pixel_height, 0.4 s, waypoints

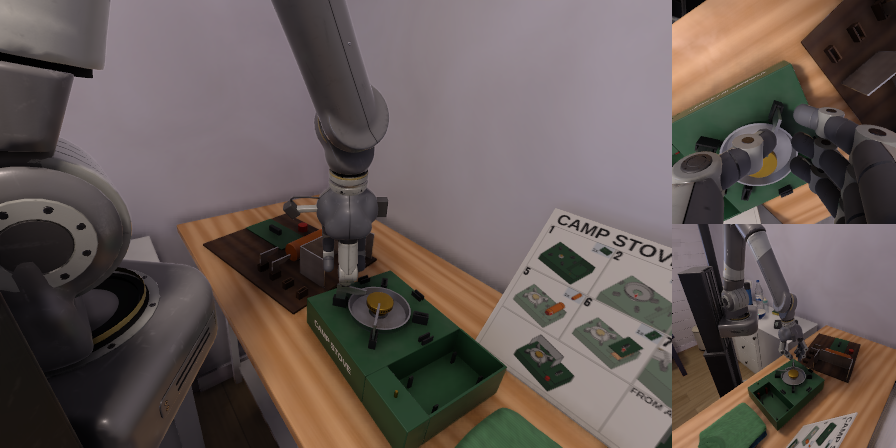R 36 351 500, 4 99 14, -5 -14 99, 14, tips 0 -20 175, 30 18 178, 0 18 178, -30 18 178. Base. Camera 508, 2 46 89, 100 -5 0

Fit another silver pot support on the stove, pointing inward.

R299244136495445500502t500499500i500500500m500501500r500500500 B500500500
